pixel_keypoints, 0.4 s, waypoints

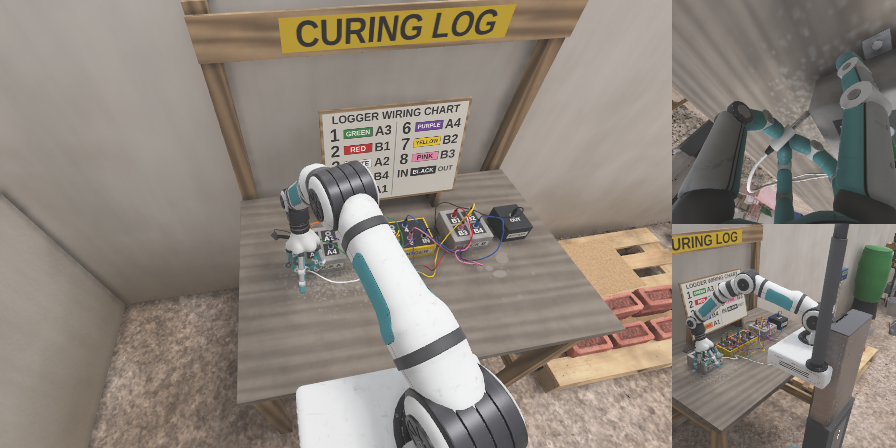R -91 150 1033, 11 88 46, 96 -20 17, 12, tips 0 -14 132, 90 -29 145, 8 12 132, -7 11 132, -98 -32 142. Base. Camera 976, 0 -64 -76

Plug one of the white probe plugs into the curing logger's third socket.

R465519477467560503473558501t500507495i499500500m499495497r500495498l498499499 B500500500
